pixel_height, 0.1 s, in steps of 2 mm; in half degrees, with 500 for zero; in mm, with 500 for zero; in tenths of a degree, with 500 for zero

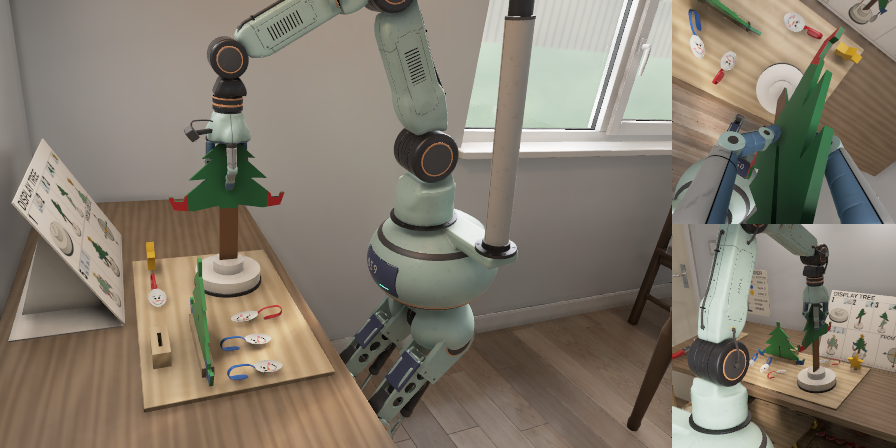R -197 346 1009, 1 100 2, -37 -1 93, 1, tips 0 -12 146, 5 4 146, -5 4 145. Base. Camera 1372, 4 39 92, 100 -9 0

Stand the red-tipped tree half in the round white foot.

R228182512501500500517t500520488i477486480m523485481 B500500500
